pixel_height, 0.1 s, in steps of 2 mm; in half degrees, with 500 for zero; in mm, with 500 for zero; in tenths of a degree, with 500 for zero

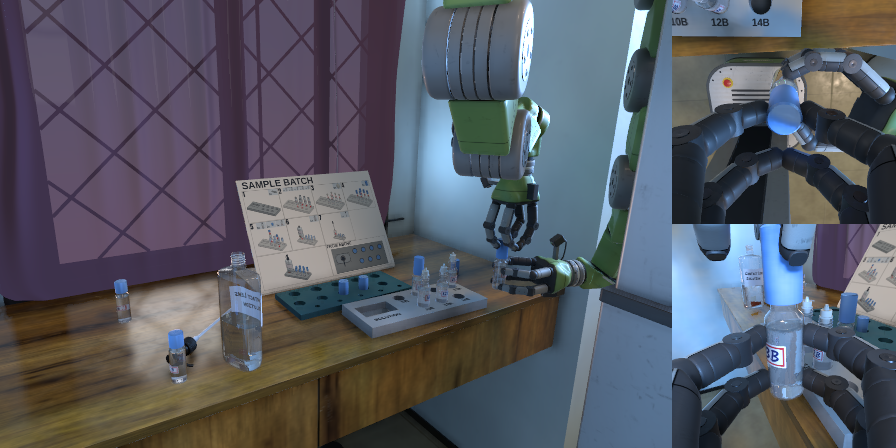R 367 356 933, -99 0 -15, -15 0 99, 20, tips 18 -17 147, 18 19 147, -18 19 146, -18 -17 147. L 370 277 918, 0 100 0, 89 0 46, 18, tips 19 16 146, 18 -17 146, -18 -6 143, -18 5 142. Base. Camera 1206, 0 25 97, 100 -1 0

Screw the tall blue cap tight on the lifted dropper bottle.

R501275425500500500485t500518492i500474489m500476490r500524489 L505243464500558500485t500485494i500522491m500510495r500490495 B500500500
